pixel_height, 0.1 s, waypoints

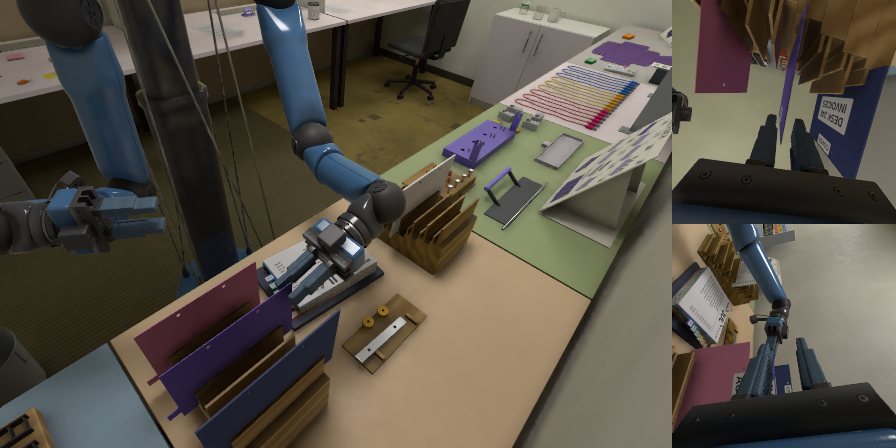R -267 386 415, 98 0 20, 0 -100 0, 32. L -48 455 333, -69 26 -68, 71 6 -70, 21. Base. Camera 656, 3 68 73, 100 -5 0

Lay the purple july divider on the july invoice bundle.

R152215270500499501500 L280297196500499500500 B500500500
